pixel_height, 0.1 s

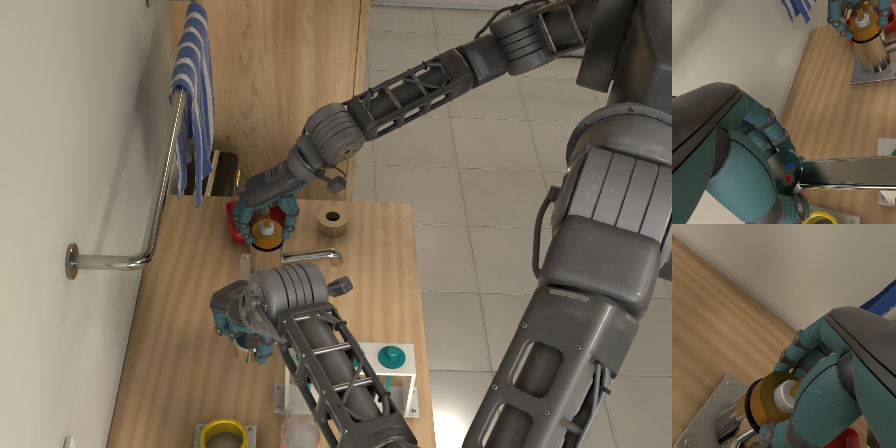R -58 1046 1090, 0 100 0, -100 0 -8, 43, tips 15 19 124, 24 76 125, 6 77 125, -10 43 56. L -66 949 774, 0 100 0, 62 0 -78, 36, tips 16 -20 124, 24 -71 125, 6 -70 125, -10 -43 56. Base. Camera 1155, 4 68 73, 100 -5 0

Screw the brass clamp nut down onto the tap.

R267231110501550500485t503532491i498484497m500484496r500500500 L248341207500500500485t503466489i498518494m500516494r500501500 B500500500
